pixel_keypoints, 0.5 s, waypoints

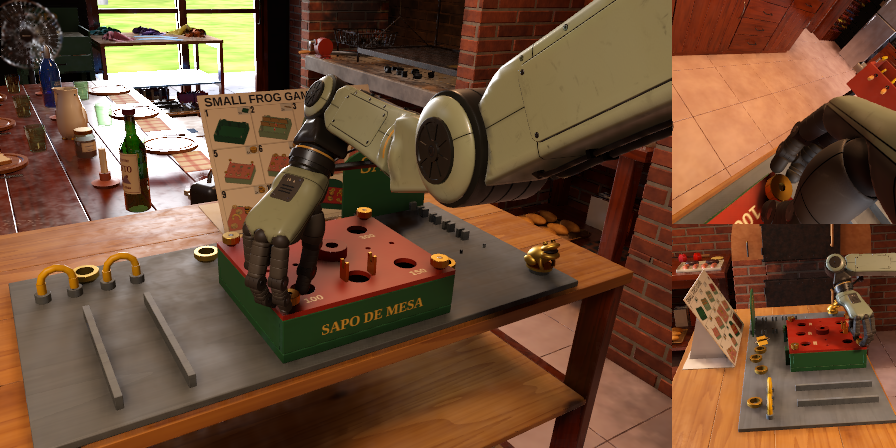R -62 91 818, -3 92 39, -58 30 -76, 30, tips 20 32 148, 31 80 150, 8 81 150, -13 48 80. Base. Camera 522, 3 -92 -39

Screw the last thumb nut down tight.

R454478501463592497445608507t500504500i500492500m500493500r500500500 B500500500
